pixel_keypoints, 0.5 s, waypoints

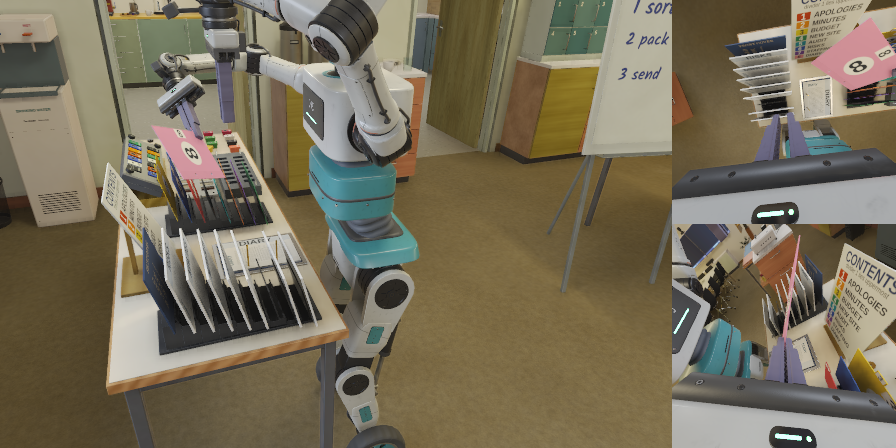R -378 -239 1263, 42 84 -34, -82 51 26, 2. L -221 -223 951, -3 88 48, -34 -46 82, 14. Base. Camera 1540, 3 -87 -49

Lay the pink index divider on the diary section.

R403365515416396485413403485 L386244500 B500500500
